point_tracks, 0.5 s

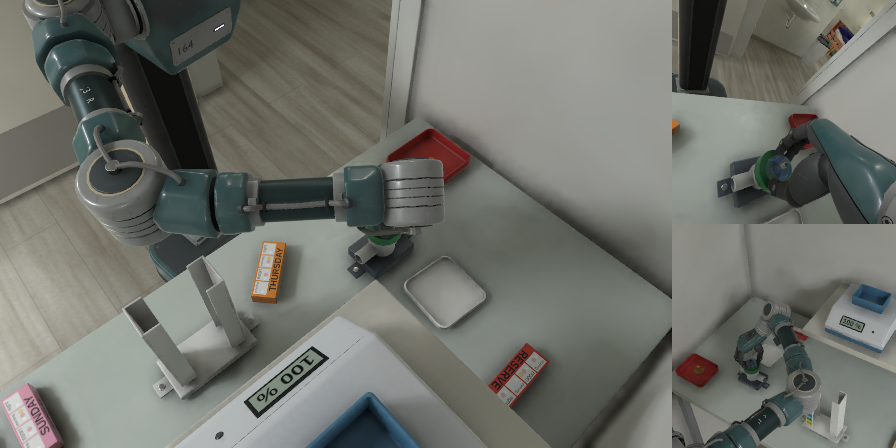R 74 -9 786, 1 57 82, 2 -82 57, 30, tips 15 23 125, 24 68 126, 6 68 125, -11 43 56, -22 42 51. Camera 738, -1 -57 -82
0: (388.9, 165.7, 0.687)
1: (383.8, 230.5, 0.772)
2: (382.5, 204.4, 0.800)
3: (0.015, 0.023, 0.125)
4: (0.024, 0.068, 0.126)
5: (0.006, 0.068, 0.125)
6: (-0.011, 0.043, 0.056)
7: (-0.022, 0.042, 0.051)

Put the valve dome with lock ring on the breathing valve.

0: (389.2, 165.7, 0.687)
1: (384.8, 235.8, 0.766)
2: (381.9, 199.1, 0.806)
3: (0.015, 0.012, 0.125)
4: (0.023, 0.081, 0.126)
5: (0.006, 0.081, 0.125)
6: (-0.011, 0.042, 0.058)
